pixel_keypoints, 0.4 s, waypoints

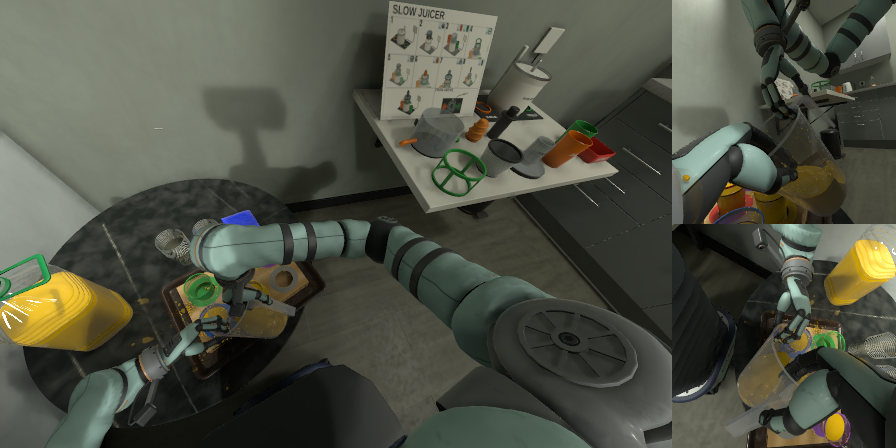R -168 172 489, 48 55 68, -87 29 39, 41, tips 13 15 105, 17 69 105, 4 69 106. L -256 257 520, 69 25 68, -28 96 -7, 0, tips 13 -37 103, 18 -47 105, 3 -47 105. Base. Head -29 39. Camera 1172, 17 -54 -83

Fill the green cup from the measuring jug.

R376586498430614504415618492t502529491i500486498m500483496 L327671500t504476486i498520490m500508495 B500500500 E501500
